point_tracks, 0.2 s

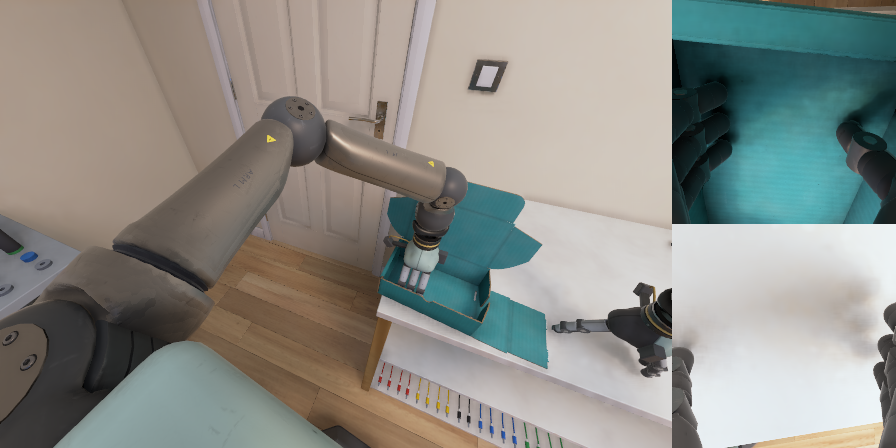R 581 262 541, 12 63 77, 88 30 -38, 126, tips 0 -75 145, 23 74 146, 0 74 147, -23 74 146. L 213 151 672, 3 75 66, 48 -60 65, 75, tips 0 47 145, 23 -46 146, 0 -46 147, -23 -46 146. Base. Head 29 43. Camera 1393, 0 -73 -69
0: (648.1, 326.0, 0.449)
1: (560.2, 327.4, 0.569)
2: (646.1, 359.8, 0.514)
3: (0.000, -0.075, 0.145)
4: (0.023, 0.074, 0.146)
5: (0.000, 0.074, 0.147)
6: (-0.023, 0.074, 0.146)
10: (422.3, 248.6, 0.592)
11: (418.0, 266.2, 0.703)
12: (408.3, 292.3, 0.641)
13: (0.000, 0.047, 0.145)
14: (0.023, -0.046, 0.146)
15: (0.000, -0.046, 0.147)
16: (-0.023, -0.046, 0.146)
base: (0.000, 0.000, 0.000)
head: (0.514, 0.758)

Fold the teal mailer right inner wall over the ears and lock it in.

0: (647.0, 326.0, 0.451)
1: (559.7, 327.5, 0.571)
2: (645.1, 359.8, 0.516)
4: (0.023, 0.075, 0.146)
5: (0.000, 0.074, 0.146)
6: (-0.023, 0.075, 0.146)
10: (420.9, 250.5, 0.598)
11: (417.2, 267.8, 0.708)
12: (407.4, 294.3, 0.645)
13: (0.000, 0.049, 0.146)
14: (0.023, -0.047, 0.148)
